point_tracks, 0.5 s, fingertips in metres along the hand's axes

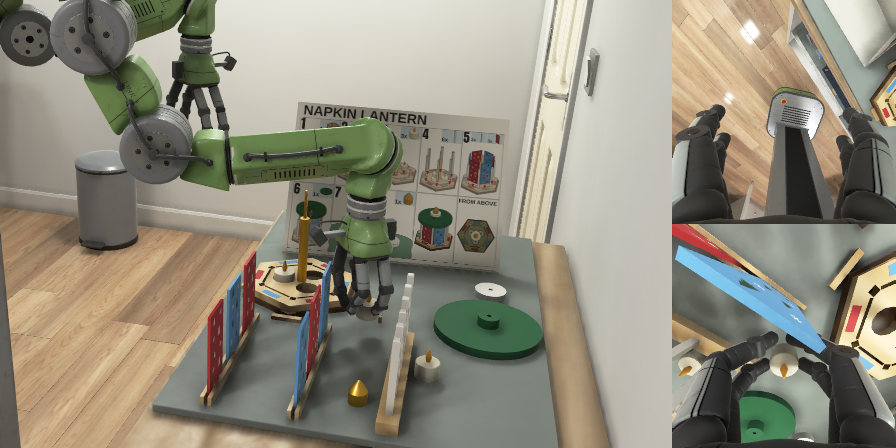R 35 123 1272, -7 93 37, -44 -36 82, 7, tips 18 -13 144, 18 10 143, -18 23 147, -18 -24 146. L -277 -190 1591, -7 93 37, 65 32 -68, 126, tips 18 74 147, 18 -74 147, -18 -74 147, -18 74 147. Base. Camera 657, 7 -93 -37
0: (363.3, 230.9, 1.228)
1: (361.3, 305.0, 1.261)
2: (353.3, 297.5, 1.283)
3 thumb: (0.018, -0.013, 0.144)
4 index: (0.018, 0.010, 0.143)
5 middle: (-0.018, 0.023, 0.147)
6 ring: (-0.018, -0.024, 0.146)
10: (195.1, 66.4, 1.547)
11: (215.2, 136.3, 1.541)
12: (175.7, 118.3, 1.641)
13 thumb: (0.018, 0.074, 0.147)
14 index: (0.018, -0.074, 0.147)
15 middle: (-0.018, -0.074, 0.147)
16 ring: (-0.018, 0.074, 0.147)
base: (0.000, 0.000, 0.000)

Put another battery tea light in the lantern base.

0: (323.8, 208.2, 1.294)
1: (326.4, 277.6, 1.333)
2: (311.9, 273.9, 1.343)
3 thumb: (0.018, -0.012, 0.144)
4 index: (0.018, 0.010, 0.142)
5 middle: (-0.018, 0.011, 0.143)
6 ring: (-0.018, -0.012, 0.142)
10: (194.7, 66.3, 1.546)
11: (214.9, 136.1, 1.541)
12: (175.3, 118.3, 1.641)
